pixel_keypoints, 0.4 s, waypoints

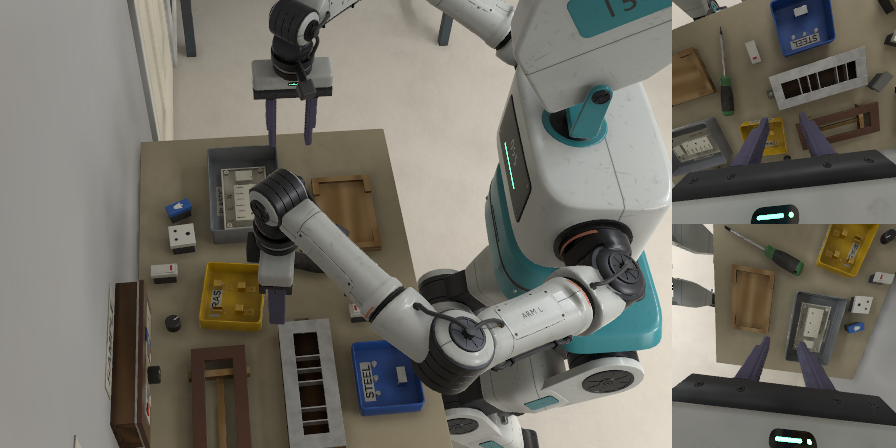R -81 -154 1453, -7 60 80, -99 7 -13, 52. L -90 118 1292, -5 59 80, -2 80 -59, 56. Base. Camera 1243, 5 -59 -80

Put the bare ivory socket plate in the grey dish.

R456294499475365499436369500 L442547500441641500444580500 B500500500
